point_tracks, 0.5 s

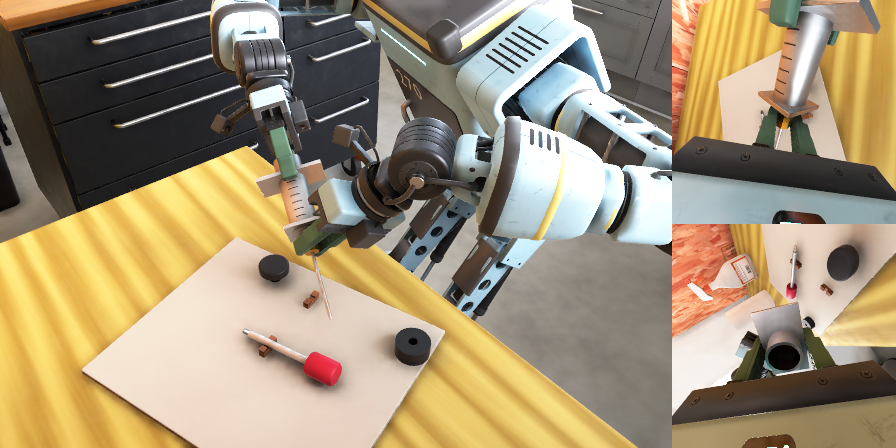R -60 -61 826, 26 89 -38, 12 36 93, 52. L -33 28 786, -62 48 62, 74 7 67, 19. Base. Camera 648, -1 -77 -63
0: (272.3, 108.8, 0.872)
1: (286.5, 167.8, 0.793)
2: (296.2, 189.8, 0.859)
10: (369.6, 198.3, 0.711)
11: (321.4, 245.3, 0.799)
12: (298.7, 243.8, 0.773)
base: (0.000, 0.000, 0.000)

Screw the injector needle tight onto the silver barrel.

0: (273.3, 107.5, 0.872)
1: (271.7, 178.0, 0.811)
2: (312.5, 176.9, 0.840)
10: (369.6, 197.5, 0.712)
11: (318.9, 243.6, 0.798)
12: (301.3, 242.5, 0.777)
